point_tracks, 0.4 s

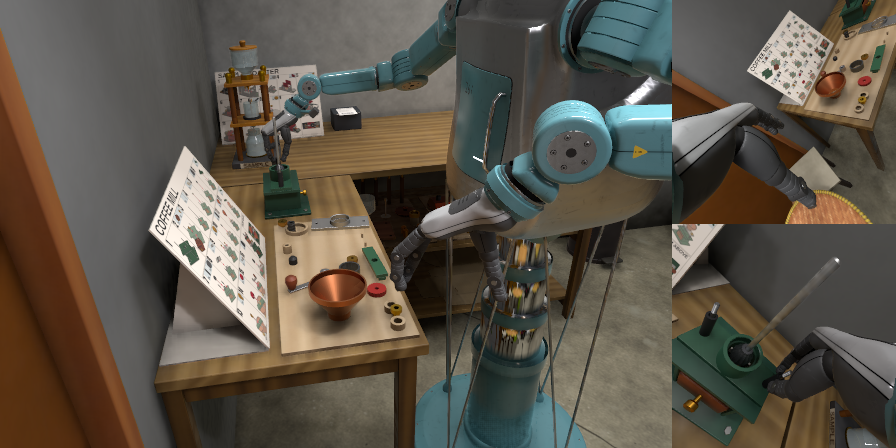R -171 -195 1412, 2 89 46, -99 9 -14, 7, tips 16 30 125, 16 60 126, 7 45 63. L 141 75 598, 5 89 45, 93 12 -34, 96, tips 15 12 123, 21 -106 124, 4 -106 125. Base. Camera 588, -5 -89 -46
0: (273.4, 116.0, 1.356)
1: (281.1, 156.2, 1.413)
2: (271.9, 156.9, 1.410)
3: (0.016, 0.030, 0.125)
4: (0.016, 0.060, 0.126)
5: (0.007, 0.045, 0.063)
10: (455.0, 194.9, 0.544)
11: (497.9, 291.3, 0.579)
12: (403.1, 276.2, 0.618)
13: (0.015, 0.012, 0.123)
14: (0.021, -0.106, 0.124)
15: (0.004, -0.106, 0.125)
base: (0.000, 0.000, 0.000)

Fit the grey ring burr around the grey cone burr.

0: (273.0, 112.7, 1.352)
1: (285.8, 152.8, 1.411)
2: (266.5, 154.2, 1.403)
3: (0.015, 0.009, 0.124)
4: (0.015, 0.084, 0.125)
5: (0.006, 0.043, 0.072)
